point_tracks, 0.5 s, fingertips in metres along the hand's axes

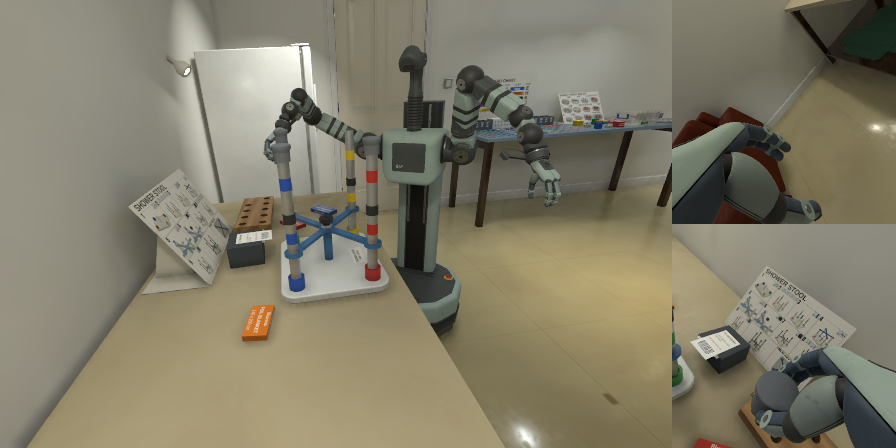R -221 -253 1233, 23 97 2, -89 22 -39, 28, tips 13 18 104, 20 59 105, 5 59 105, -9 36 47. L 623 -76 991, 6 91 40, -21 -38 90, 57, tips 13 -4 104, 20 -74 105, 5 -74 105, -8 -34 55. Base. Camera 521, -5 -92 -40
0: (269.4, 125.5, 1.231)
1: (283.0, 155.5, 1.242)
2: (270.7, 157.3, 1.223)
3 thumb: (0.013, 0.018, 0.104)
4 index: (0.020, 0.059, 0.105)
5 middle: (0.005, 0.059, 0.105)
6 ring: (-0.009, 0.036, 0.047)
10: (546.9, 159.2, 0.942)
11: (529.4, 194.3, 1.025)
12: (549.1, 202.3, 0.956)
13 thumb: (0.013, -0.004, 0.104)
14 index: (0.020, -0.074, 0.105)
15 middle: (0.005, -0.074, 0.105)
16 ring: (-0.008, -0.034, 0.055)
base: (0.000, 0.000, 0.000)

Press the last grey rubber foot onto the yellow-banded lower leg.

0: (286.5, 108.3, 1.135)
1: (302.1, 140.4, 1.153)
2: (294.3, 141.9, 1.133)
3 thumb: (0.014, 0.029, 0.102)
4 index: (0.020, 0.054, 0.104)
5 middle: (0.005, 0.054, 0.104)
10: (546.9, 159.2, 0.942)
11: (529.4, 194.3, 1.026)
12: (549.2, 202.3, 0.956)
13 thumb: (0.013, -0.005, 0.104)
14 index: (0.021, -0.074, 0.106)
